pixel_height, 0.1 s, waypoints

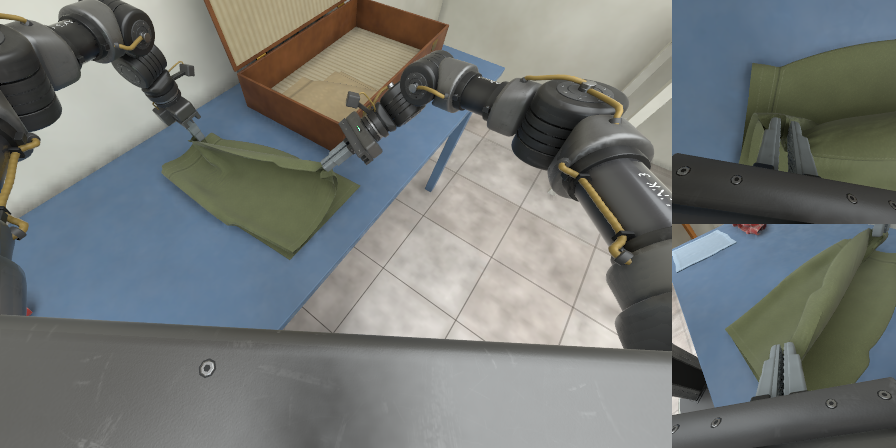R -19 487 444, -77 56 -31, -37 0 93, 3. L -378 519 580, 9 99 11, 78 0 -63, 10. Base. Head 3 60. Camera 602, 0 87 50, 100 0 0

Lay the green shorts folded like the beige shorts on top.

R330166095501504498499 L199135071503500498495 B500500500
